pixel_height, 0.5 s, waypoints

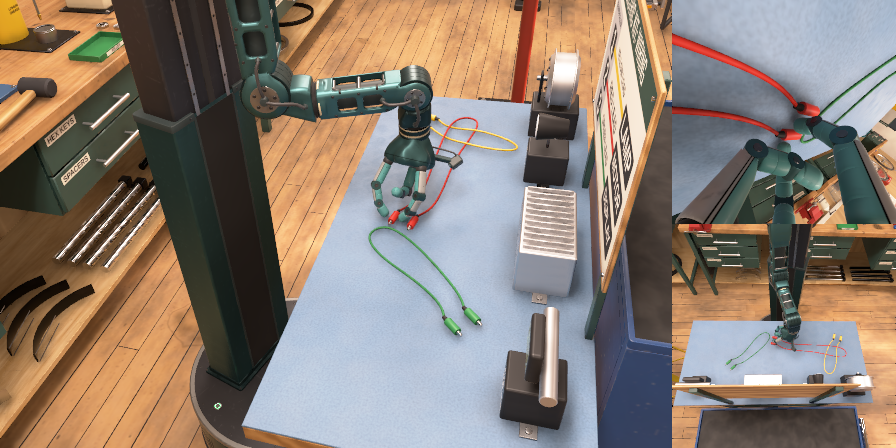R 71 768 959, -27 82 -50, -39 -57 -72, 32, tips 0 30 106, 19 11 153, -19 11 153. Base. Camera 779, -4 64 77, 100 6 0

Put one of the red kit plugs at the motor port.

R396212008500500500498t500500499i500500500m500500500 B500500500
